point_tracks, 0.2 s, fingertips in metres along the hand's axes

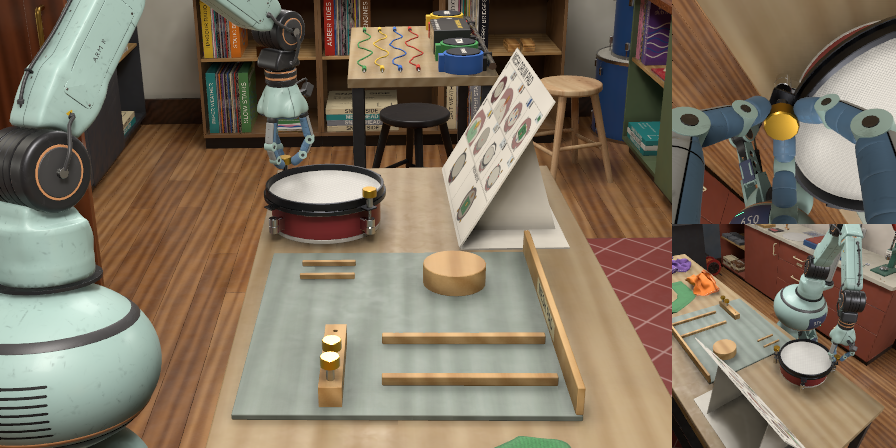R -98 -126 1860, 3 92 40, 50 33 -80, 20, tips 0 -19 146, 15 8 145, -16 9 146. Base. Camera 1538, -3 -92 -38
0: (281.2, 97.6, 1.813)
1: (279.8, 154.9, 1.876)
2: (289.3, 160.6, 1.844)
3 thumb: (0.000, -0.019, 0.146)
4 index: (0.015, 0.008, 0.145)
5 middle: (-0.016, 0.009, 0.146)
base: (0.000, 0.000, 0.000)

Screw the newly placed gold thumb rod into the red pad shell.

0: (280.1, 97.2, 1.812)
1: (283.9, 155.2, 1.871)
2: (283.7, 159.6, 1.847)
3 thumb: (0.000, -0.010, 0.142)
4 index: (0.003, 0.003, 0.139)
5 middle: (-0.005, -0.002, 0.139)
